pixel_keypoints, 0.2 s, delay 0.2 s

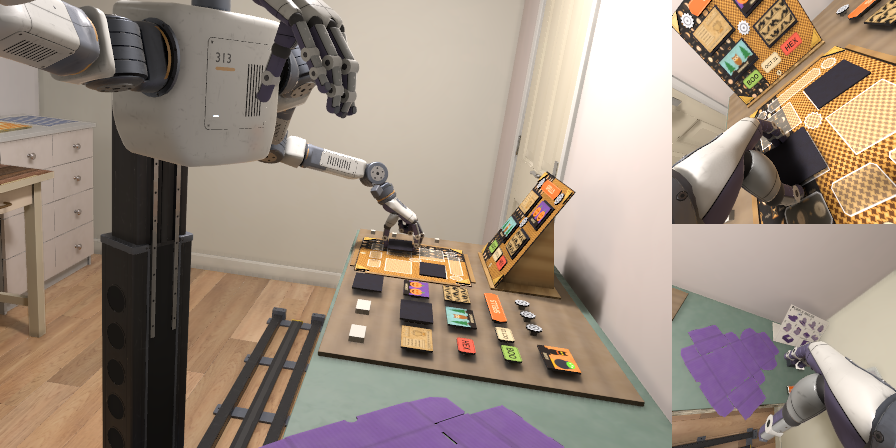R -36 -143 655, -10 96 26, 82 23 -52, 96, tips 15 -12 123, 21 106 124, 4 106 125, -13 107 122, -28 104 102. L 190 61 1703, -10 96 27, -99 -13 10, 67, tips 15 -6 124, 24 -88 125, 6 -88 125, -10 -40 65, -21 -39 58. Base. Camera 517, 10 -96 -26

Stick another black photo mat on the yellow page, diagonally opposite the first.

R477145500t500500500 L568472502546527501579534501t500501500i500499500m500499500r500500501l500500500 B500500500
